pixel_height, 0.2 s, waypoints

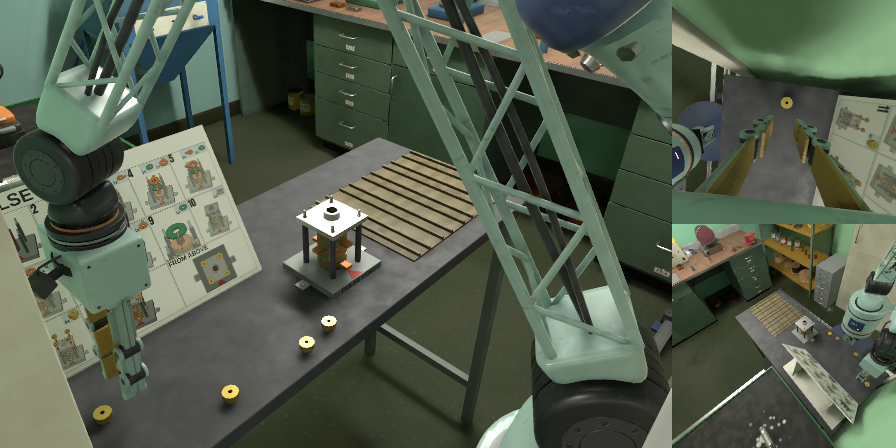R -306 627 558, -3 100 -3, -73 0 69, 42. Base. Camera 693, 0 55 83, 100 0 0

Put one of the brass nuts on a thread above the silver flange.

R103385059498500502500 B500500500
